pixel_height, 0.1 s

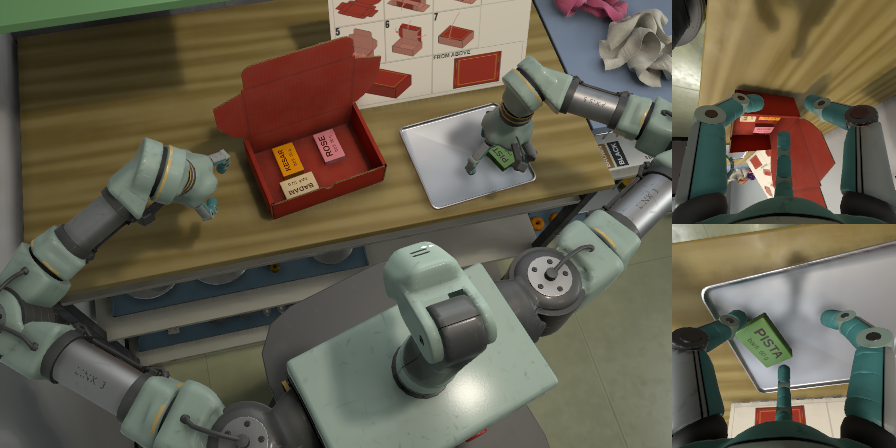R 361 1088 638, 0 100 0, -92 0 39, 92, tips 0 -54 147, 47 27 147, -47 27 147. L -189 975 506, 12 91 40, -96 0 28, 53, tips 0 35 147, 30 -17 146, -30 -17 146. Base. Camera 1116, 4 91 40, 100 -4 0

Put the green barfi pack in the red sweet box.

R490156022500500500477t500511500i489494500m510494500 L205182141500500500501t500500500i500500500m500500500 B500500500
